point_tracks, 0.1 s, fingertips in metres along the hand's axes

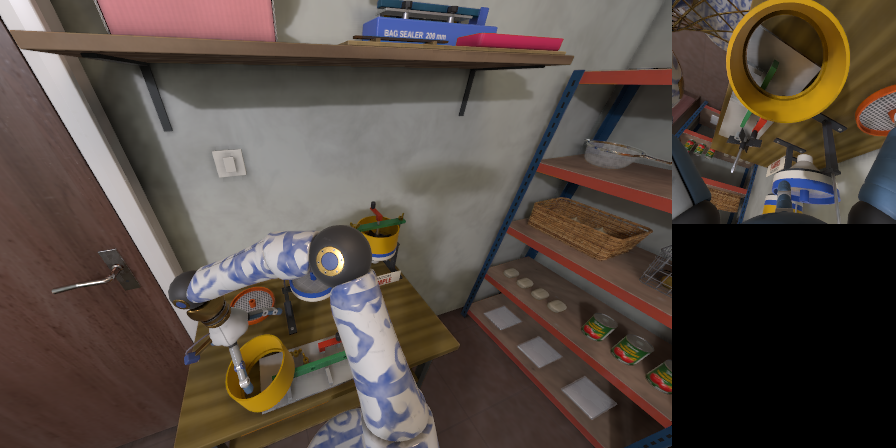R -227 324 602, 25 77 59, -34 -50 80, 142, tips 0 -108 127, 96 55 129, -93 54 130. Base. Camera 1622, 0 -85 -53
0: (225.3, 322.0, 0.531)
1: (250.8, 377.0, 0.537)
2: (248.6, 319.6, 0.666)
3 thumb: (0.000, -0.108, 0.127)
4 index: (0.096, 0.055, 0.129)
5 middle: (-0.093, 0.054, 0.130)
base: (0.000, 0.000, 0.000)

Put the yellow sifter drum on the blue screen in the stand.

0: (224.7, 326.7, 0.534)
1: (250.0, 381.3, 0.540)
2: (247.9, 323.4, 0.670)
3 thumb: (0.000, -0.109, 0.127)
5 middle: (-0.095, 0.055, 0.129)
